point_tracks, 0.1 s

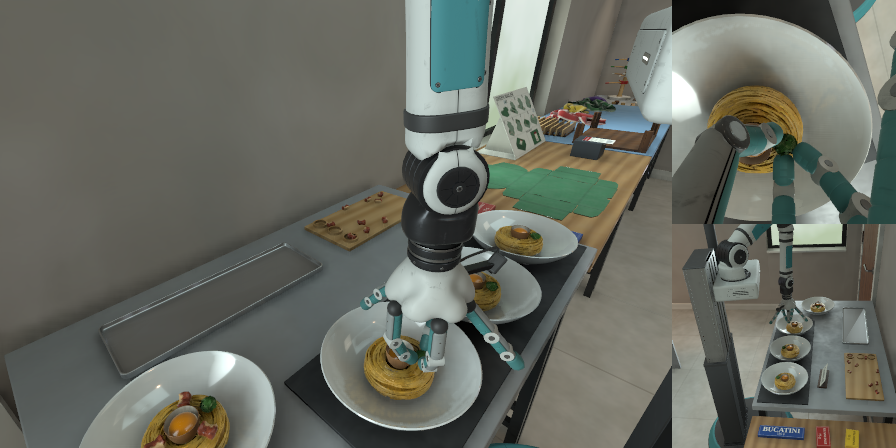R 116 171 477, 3 88 47, -56 40 -73, 14, tips 0 -15 147, 109 -36 133, 9 13 147, -9 12 147, -106 -34 135. Base. Camera 456, -3 -89 -46
0: (429.6, 277.5, 0.421)
1: (425.7, 341.3, 0.490)
2: (416.1, 358.2, 0.465)
3: (0.000, -0.015, 0.147)
4: (0.109, -0.036, 0.133)
5: (0.009, 0.013, 0.147)
6: (-0.009, 0.012, 0.147)
7: (-0.106, -0.034, 0.135)
base: (0.000, 0.000, 0.000)

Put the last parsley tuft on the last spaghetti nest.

0: (429.1, 278.0, 0.421)
1: (423.3, 345.2, 0.485)
2: (417.7, 355.0, 0.470)
3: (0.000, -0.013, 0.146)
4: (0.110, -0.036, 0.132)
5: (0.007, 0.010, 0.146)
6: (-0.007, 0.010, 0.146)
